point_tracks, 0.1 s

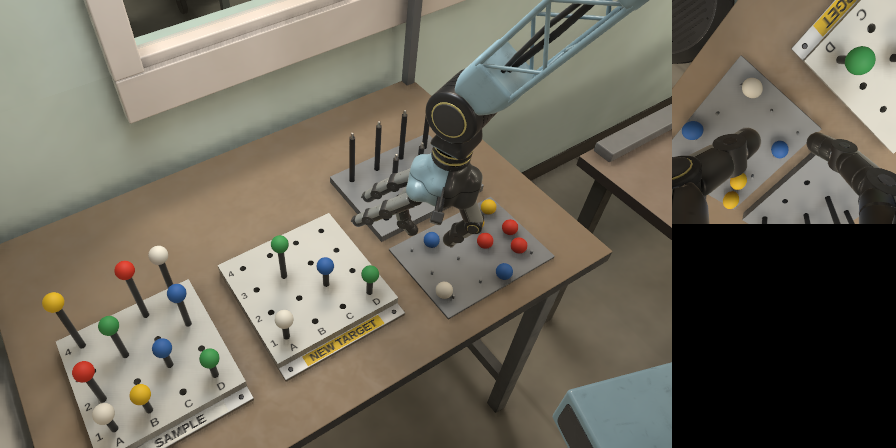R 166 12 1058, -4 64 77, -95 -26 17, 44, tips 0 -34 175, 30 125 157, 0 32 178, -30 124 157. Base. Camera 1762, -2 -65 -76
0: (442.8, 182.5, 0.965)
1: (448.4, 234.8, 1.052)
2: (412.7, 225.2, 1.063)
3: (0.000, -0.034, 0.175)
4: (0.030, 0.125, 0.157)
5: (0.000, 0.032, 0.178)
6: (-0.030, 0.124, 0.157)
base: (0.000, 0.000, 0.000)

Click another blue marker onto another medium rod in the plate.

0: (474.0, 188.1, 0.977)
1: (477.4, 239.5, 1.064)
2: (441.9, 230.0, 1.075)
3: (0.000, -0.035, 0.175)
4: (0.030, 0.124, 0.156)
5: (0.000, 0.033, 0.178)
6: (-0.030, 0.124, 0.158)
